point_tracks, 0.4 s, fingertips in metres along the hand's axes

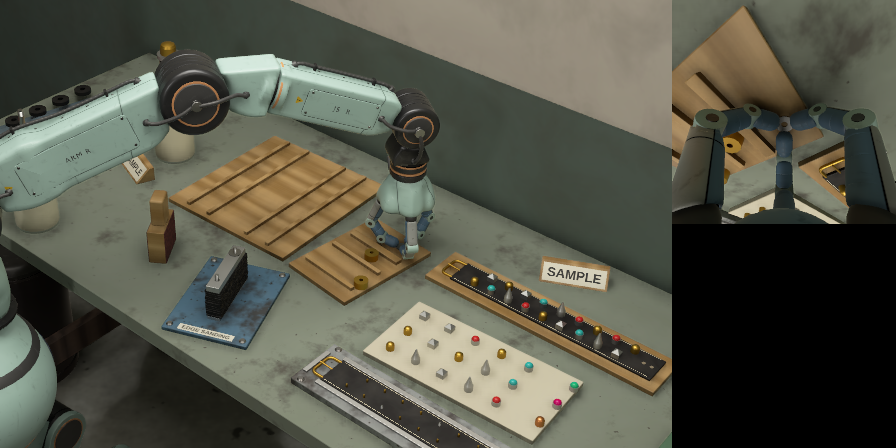R 111 41 1883, -3 82 58, 94 21 -25, 14, tips 0 -14 132, 13 8 132, -13 8 132. Base. Camera 1133, 2 -81 -58
0: (405.5, 187.7, 1.813)
1: (391.2, 245.0, 1.887)
2: (410.7, 249.4, 1.878)
3 thumb: (0.000, -0.014, 0.132)
4 index: (0.013, 0.008, 0.132)
5 middle: (-0.013, 0.008, 0.132)
base: (0.000, 0.000, 0.000)

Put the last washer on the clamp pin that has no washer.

0: (404.9, 168.9, 1.790)
1: (394.4, 228.6, 1.862)
2: (406.0, 231.2, 1.857)
3 thumb: (0.000, -0.013, 0.132)
4 index: (0.011, 0.006, 0.131)
5 middle: (-0.011, 0.006, 0.131)
